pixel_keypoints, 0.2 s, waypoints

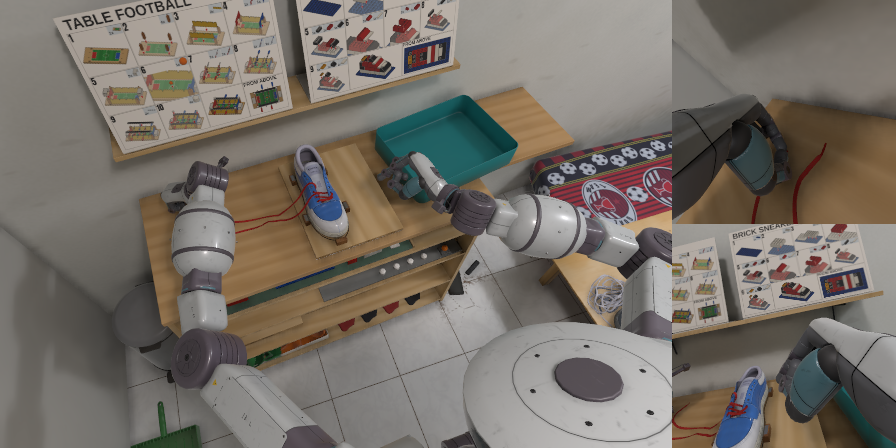R 126 -122 1099, -78 10 62, 0 -99 15, 0, tips 30 55 100, 26 59 153, 8 55 93. L -445 -34 1270, -6 54 84, 97 22 -7, 0, tips 24 -49 133, 28 -66 135, 9 -54 83. Base. Camera 1826, 0 -54 -84

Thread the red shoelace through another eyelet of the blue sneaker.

R588417500t500500500i500500501m500500500 L341443494357481494347478495t501492496i501508496m500500497 B500500500
